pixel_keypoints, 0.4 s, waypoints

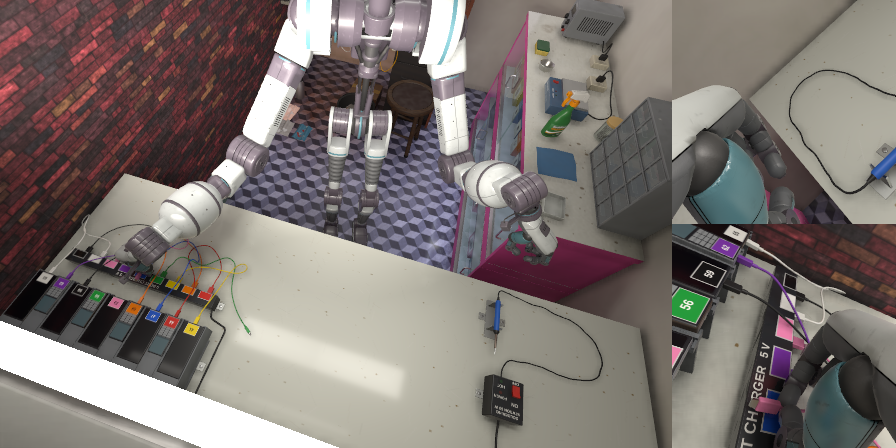R -643 157 1104, -7 59 80, -87 -43 24, 0, tips 21 49 133, 28 64 136, 9 56 78. L 566 98 1018, -4 50 87, -84 -48 24, 3, tips 24 -41 133, 27 -75 135, 9 -55 93. Base. Camera 1102, 5 -50 -86

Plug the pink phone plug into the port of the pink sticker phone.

R294542488310570492304565490t505515492i503487491m500500500 L704519500680544499685548501t500500501i500500501m500500501 B500500500
